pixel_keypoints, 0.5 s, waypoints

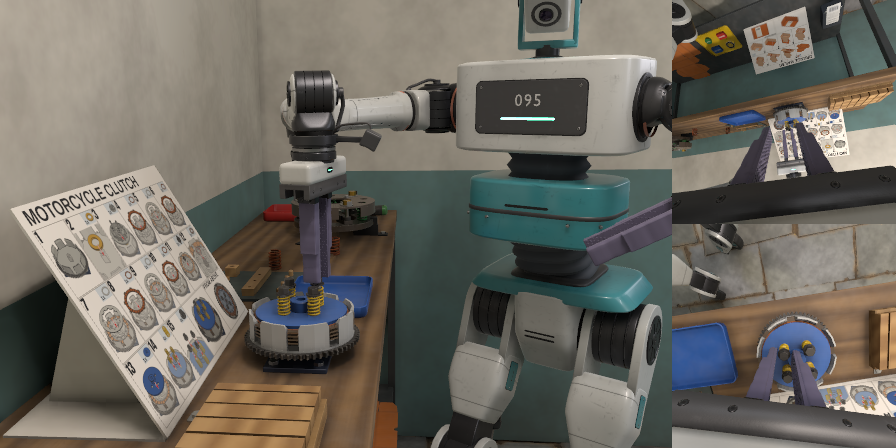R -28 70 935, 2 98 20, -40 19 -90, 24. L 334 32 807, -82 45 36, -30 20 -93, 40. Base. Camera 1196, -2 -98 -20

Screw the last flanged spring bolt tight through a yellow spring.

R478452501476568487485573513 B500500500
